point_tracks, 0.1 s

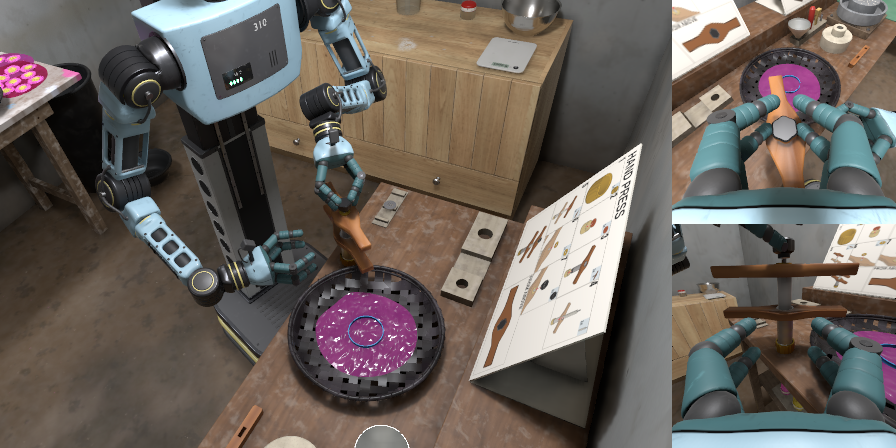R -70 59 1142, 92 -33 22, 39 65 -66, 56, tips 19 -36 131, 19 36 131, -19 36 131, -19 -36 131. L 18 -49 1078, 24 95 -19, -97 22 -9, 12, tips 19 17 129, 19 -12 128, -19 -20 130, -19 22 131. Base. Camera 1745, -8 -69 -72
0: (250.7, 269.5, 1.115)
1: (297.1, 238.4, 1.166)
2: (309.3, 262.1, 1.117)
3: (0.019, -0.036, 0.131)
4: (0.019, 0.036, 0.131)
5: (-0.019, 0.036, 0.131)
6: (-0.019, -0.036, 0.131)
10: (330.0, 145.2, 1.100)
11: (336.1, 200.8, 1.076)
12: (351.1, 197.4, 1.079)
13: (0.019, 0.017, 0.129)
14: (0.019, -0.012, 0.128)
15: (-0.019, -0.020, 0.130)
16: (-0.019, 0.022, 0.131)
base: (0.000, 0.000, 0.000)

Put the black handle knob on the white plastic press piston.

0: (250.7, 269.5, 1.115)
1: (297.1, 238.4, 1.166)
2: (309.3, 262.2, 1.116)
4: (0.019, 0.037, 0.131)
10: (330.1, 145.4, 1.101)
11: (330.5, 202.2, 1.075)
12: (357.4, 196.2, 1.081)
13: (0.019, 0.027, 0.132)
14: (0.019, -0.028, 0.131)
15: (-0.019, -0.027, 0.131)
16: (-0.019, 0.028, 0.132)
